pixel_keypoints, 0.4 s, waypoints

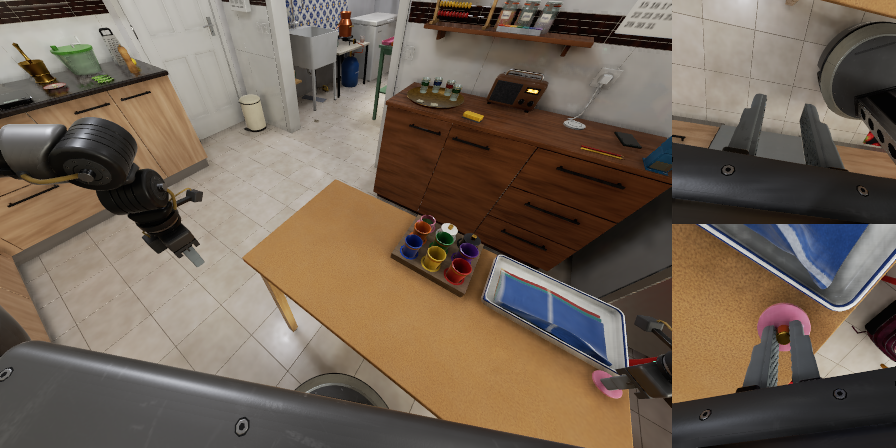R 601 343 483, 0 65 76, 99 -11 9, 13. L -350 80 549, 0 65 76, 78 47 -41, 34. Base. Camera 636, 0 -65 -76

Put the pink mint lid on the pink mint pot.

R837682473767704477778701476 L329500499363556500352539500 B500500500
